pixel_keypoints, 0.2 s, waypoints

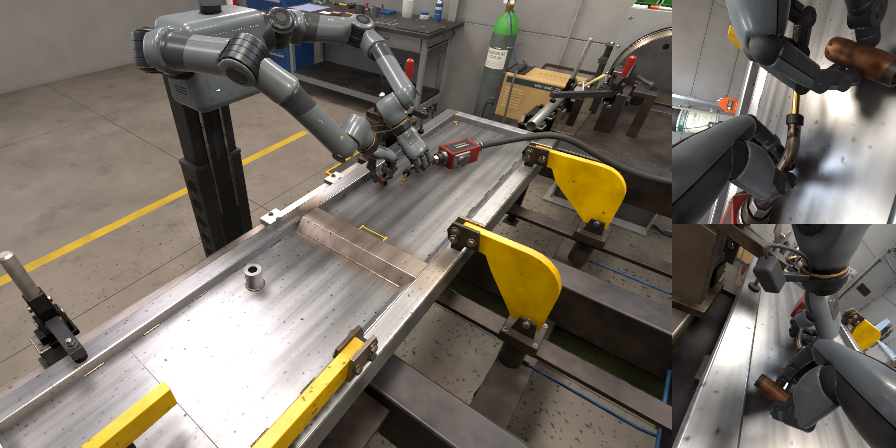R 144 -153 1255, 2 78 63, 90 -29 32, 15, tips 16 29 123, 25 61 125, 6 60 124, -13 42 57. L 277 -193 1315, 38 53 76, -45 -61 65, 3, tips 17 -36 123, 24 -53 124, 6 -57 125, -14 -59 121. Camera 787, 1 -78 -63

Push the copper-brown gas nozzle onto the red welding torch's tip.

R543381484539433486544430484t502518495i499490497m500491496r500501499 L572376499579411496581414501t501484494i500502499m500511494r500505498
